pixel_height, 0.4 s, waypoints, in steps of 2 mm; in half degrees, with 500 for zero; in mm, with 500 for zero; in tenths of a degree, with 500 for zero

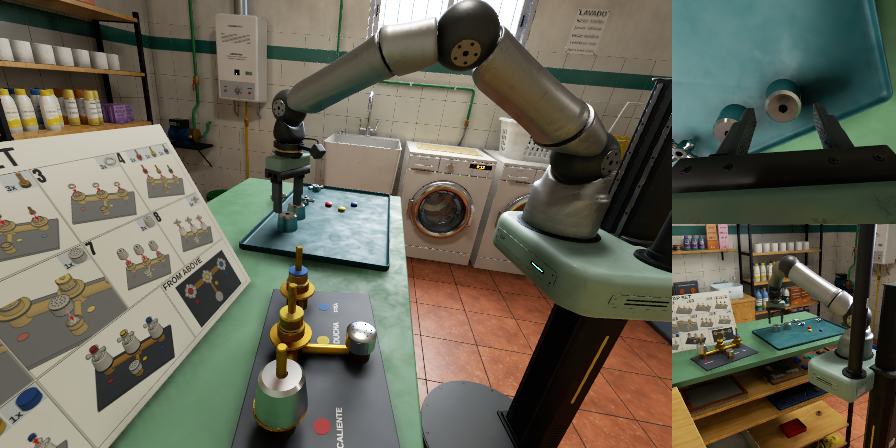R -96 269 736, 1 100 0, -53 0 -85, 63. Base. Camera 1210, 3 39 92, 100 -8 0

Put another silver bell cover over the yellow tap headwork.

R286214455500500500500 B500500500
